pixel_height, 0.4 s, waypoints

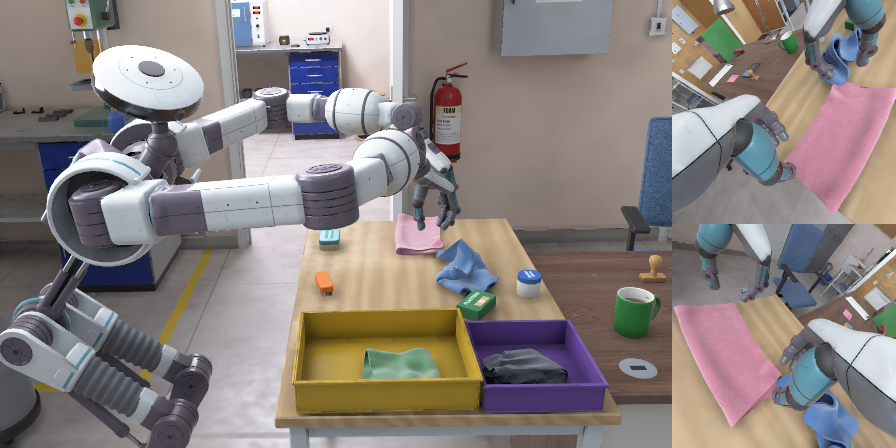R 240 666 1670, -8 100 -3, 91 9 41, 43, tips 21 27 153, 29 90 155, 6 89 155. L 269 665 1886, -6 100 5, -81 -8 57, 42, tips 22 -27 153, 30 -89 155, 6 -90 155. Base. Camera 757, -1 37 93, 100 3 0

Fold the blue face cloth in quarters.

R435229131507476486501t500500500i500500500m500500500 L429197130490506488499t500500500i500500500m500499499 B500500500
